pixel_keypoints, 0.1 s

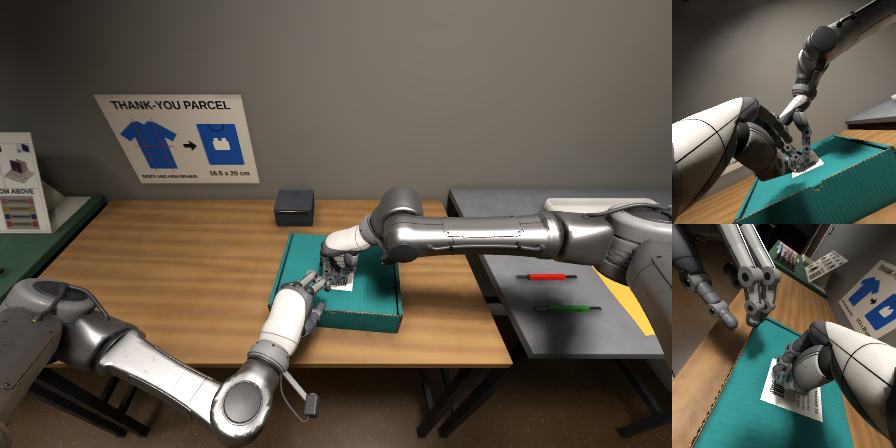R 3 124 666, -5 78 63, -97 -19 16, 0, tips 18 46 133, 26 57 136, 6 55 135, -11 55 131. L -30 147 568, 36 2 93, -8 100 1, 23, tips 15 -31 134, 26 -70 135, 7 -70 135, -11 -43 71. Base. Head 0 42. Camera 1444, 0 -74 -67

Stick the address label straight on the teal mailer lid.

R503519500505578500496575500t499494501i501504500m501506500r500506500 L454633500483622500485594500t500500500i500500500m500500500r500500500 B500500500
